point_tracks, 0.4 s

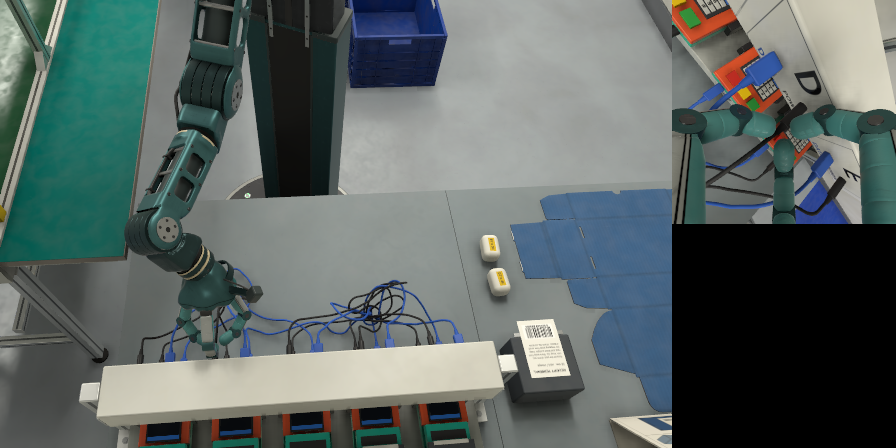R -206 213 927, 4 94 34, -80 23 -55, 15, tips 0 -17 136, 13 8 135, -14 8 136. Base. Camera 1086, 4 -52 -85
0: (205.9, 284.4, 0.886)
1: (223.6, 343.9, 0.937)
2: (204.5, 351.3, 0.917)
3: (0.000, -0.017, 0.136)
4: (0.013, 0.008, 0.135)
5: (-0.014, 0.008, 0.136)
base: (0.000, 0.000, 0.000)

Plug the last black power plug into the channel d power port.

0: (204.6, 269.9, 0.877)
1: (226.0, 329.6, 0.931)
2: (199.7, 339.3, 0.905)
3: (0.000, -0.022, 0.137)
4: (0.019, 0.011, 0.136)
5: (-0.019, 0.011, 0.137)
